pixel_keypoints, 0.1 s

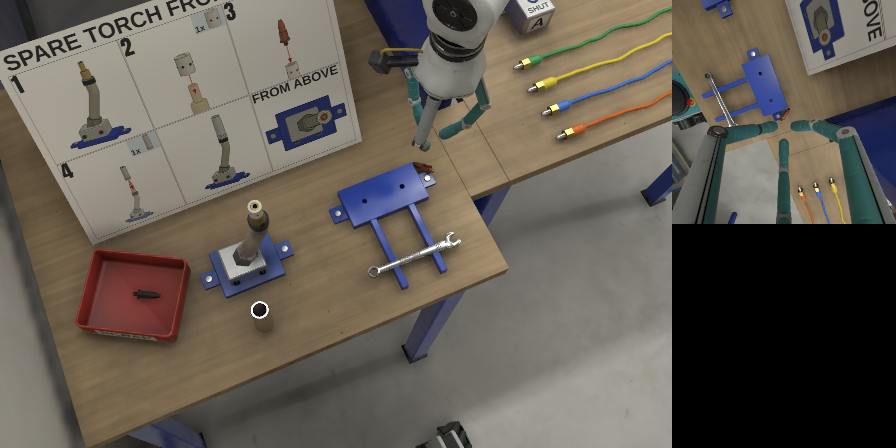R 128 -122 976, -1 37 93, 45 -83 34, 22, tips 0 -17 200, 15 9 200, -15 8 199. Camera 980, 1 -37 -93

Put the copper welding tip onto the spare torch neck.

R606322557586406551600368551i500500500m500500500
